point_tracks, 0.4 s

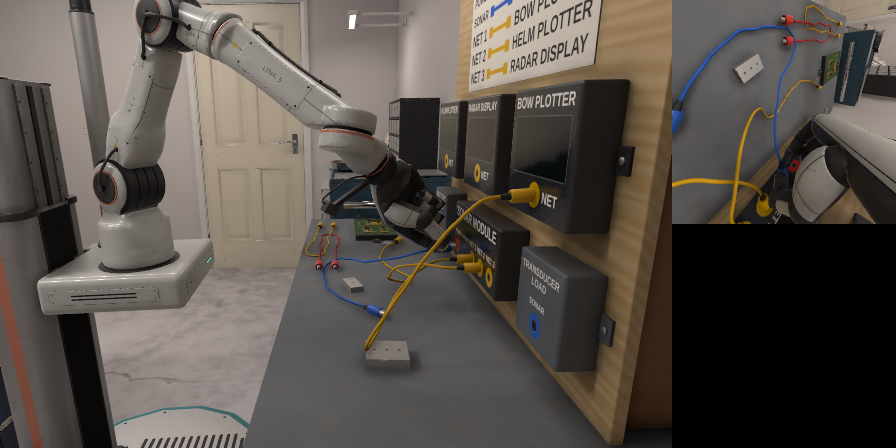R 206 47 795, 78 62 -8, 0 13 99, 2, tips 27 49 155, 26 80 157, 9 64 88, -14 61 79, -31 59 72. Base. Camera 1175, -1 -97 -23
0: (394.7, 208.2, 0.805)
1: (447.5, 247.8, 0.784)
2: (444.5, 248.6, 0.806)
3: (0.027, 0.049, 0.155)
4: (0.026, 0.080, 0.157)
5: (0.009, 0.064, 0.088)
6: (-0.014, 0.061, 0.079)
7: (-0.031, 0.059, 0.072)
base: (0.000, 0.000, 0.000)

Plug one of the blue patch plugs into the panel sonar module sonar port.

0: (404.0, 210.3, 0.805)
1: (456.9, 250.0, 0.785)
2: (453.8, 250.8, 0.805)
3: (0.028, 0.062, 0.149)
4: (0.027, 0.070, 0.152)
6: (-0.015, 0.062, 0.079)
